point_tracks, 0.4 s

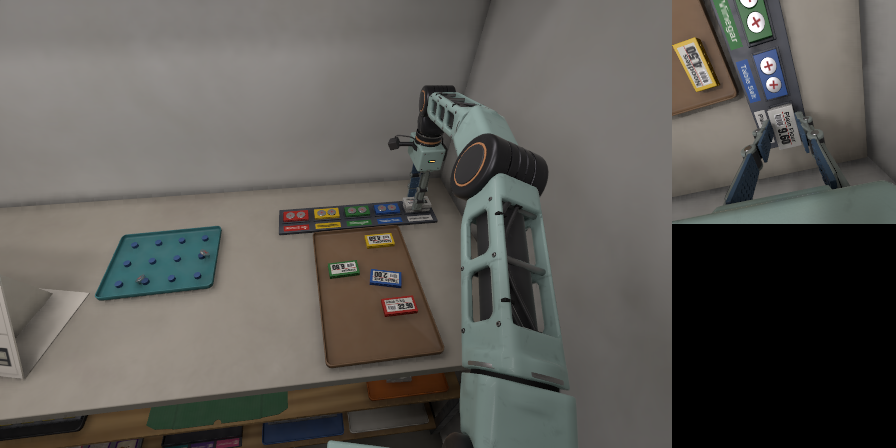R 225 -76 908, 0 71 70, -11 -69 71, 39. Base. Camera 638, 0 -71 -70
0: (422.0, 160.8, 0.824)
1: (416.9, 203.3, 0.887)
2: (410.9, 190.2, 0.929)
base: (0.000, 0.000, 0.000)

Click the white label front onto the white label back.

0: (421.8, 163.5, 0.830)
1: (416.3, 204.5, 0.896)
2: (411.2, 193.4, 0.932)
